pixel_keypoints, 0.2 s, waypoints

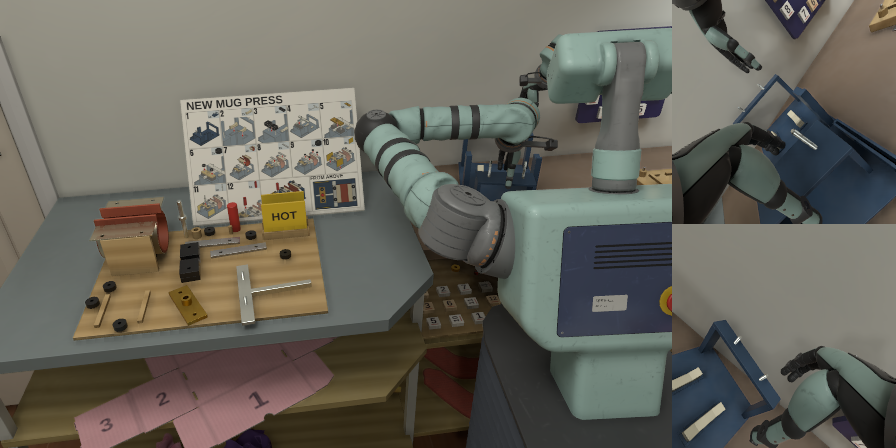R 488 -276 1344, 3 84 54, -3 -54 84, 67, tips 13 0 105, 18 79 105, 3 79 105. L 403 -116 1248, 3 83 55, -16 55 -82, 79, tips 13 7 104, 18 -85 105, 3 -85 106. Base. Camera 688, -3 -84 -54

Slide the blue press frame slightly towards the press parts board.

R697267500695348498682327502t500500500i500500500m500500500 L676362502670447504666419499t500500500i500500500m500500500 B501499500
